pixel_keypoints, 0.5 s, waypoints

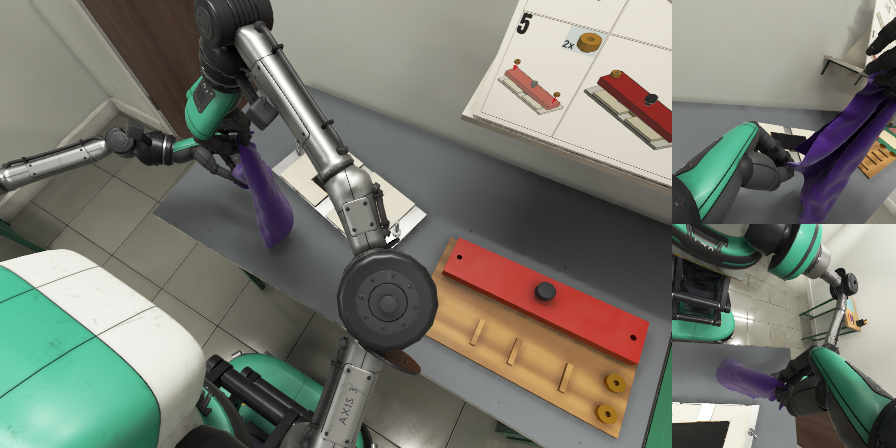R -148 -128 610, 23 16 96, -89 43 15, 0, tips 16 43 123, 21 55 125, 4 52 125, -12 48 122, -28 51 109. L -187 -94 778, 71 68 19, -63 73 -28, 0, tips 15 -40 125, 22 -50 126, 5 -48 126, -13 -47 122, -27 -49 109. Base. Camera 783, -10 -44 -89

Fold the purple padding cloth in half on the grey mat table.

R361316516408373511397376512t501513495i499489496m500496498r500501500l500501500 L343338464387414487393405487t502480492i498512495m500507496r500500500l500500500 B500500500
